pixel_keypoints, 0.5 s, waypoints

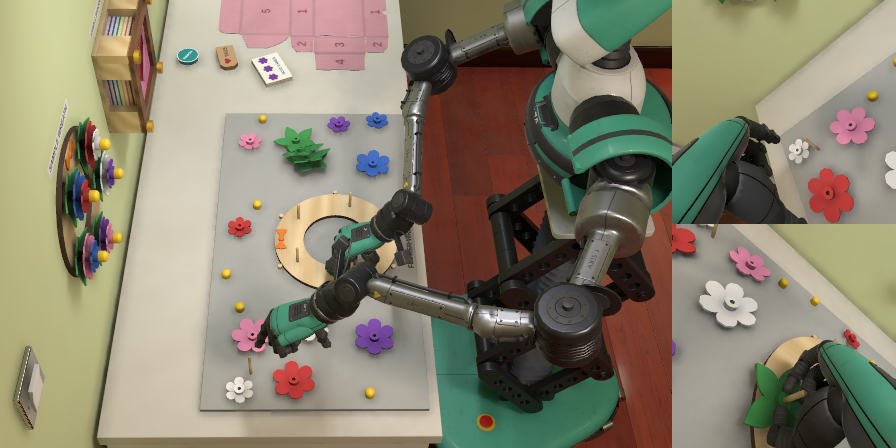R 29 103 1827, -4 64 77, -100 -1 -5, 6, tips 17 30 107, 18 60 108, 7 43 71, -10 40 64, -22 40 57. L -76 208 1575, -2 64 77, 100 0 3, 72, tips 15 12 123, 15 -105 124, 6 -44 75, -10 -40 66, -21 -39 60. Base. Camera 1491, 2 -64 -77

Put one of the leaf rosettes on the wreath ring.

R517518499518574499508573499t500500500i500498499m500500500r500500500l500500500 L454617500480675500430676500t500500500i500500500m500500500r500500500l500500501 B500500500
